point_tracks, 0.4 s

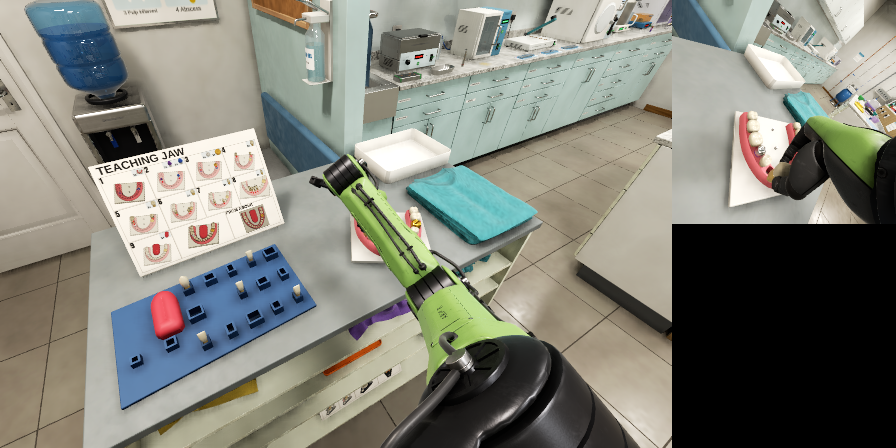R 81 -1 798, 7 79 61, 59 -53 61, 8, tips 15 30 124, 15 62 125, 7 44 69, -10 40 61. Base. Head -42 42. Camera 662, 0 -74 -67
0: (365.6, 182.5, 0.724)
1: (363.3, 225.5, 0.789)
2: (369.0, 219.8, 0.807)
3: (0.015, 0.030, 0.124)
4: (0.015, 0.062, 0.125)
5: (0.007, 0.044, 0.069)
6: (-0.010, 0.040, 0.061)
base: (0.000, 0.000, 0.000)
head: (-0.732, 0.732)

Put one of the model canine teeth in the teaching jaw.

0: (382.3, 178.2, 0.737)
1: (378.0, 219.2, 0.807)
2: (383.0, 215.8, 0.817)
3: (0.015, 0.034, 0.123)
4: (0.016, 0.059, 0.125)
5: (0.006, 0.044, 0.070)
6: (-0.010, 0.040, 0.062)
